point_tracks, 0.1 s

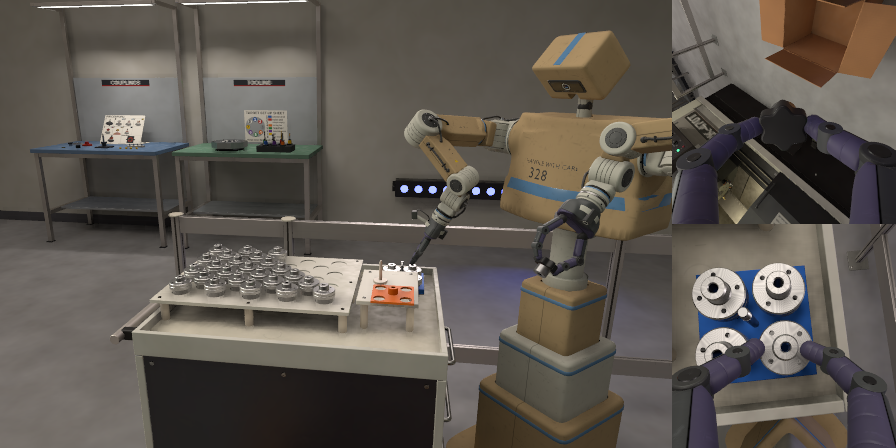R 252 109 1595, -47 81 37, 28 -26 92, 30, tips 0 -25 146, 0 22 147. L 433 77 1013, -62 77 -13, 76 63 15, 33, tips 0 25 145, 0 -25 146. Base. Camera 623, 0 -96 -27
0: (433.6, 227.0, 1.551)
1: (412.4, 259.5, 1.572)
2: (414.5, 254.6, 1.617)
3: (0.000, -0.025, 0.146)
4: (0.000, 0.022, 0.147)
10: (579.9, 215.3, 1.028)
11: (556.2, 268.7, 1.017)
12: (538.2, 252.7, 1.009)
13: (0.000, 0.025, 0.145)
14: (0.000, -0.025, 0.146)
base: (0.000, 0.000, 0.000)

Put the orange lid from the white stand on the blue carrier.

0: (433.2, 219.6, 1.521)
1: (411.8, 253.6, 1.533)
2: (412.8, 247.8, 1.588)
3: (0.000, -0.027, 0.146)
4: (0.000, 0.028, 0.147)
10: (579.9, 215.2, 1.028)
11: (553.7, 266.3, 1.016)
12: (540.8, 254.8, 1.010)
13: (0.000, 0.001, 0.136)
14: (0.000, 0.009, 0.131)
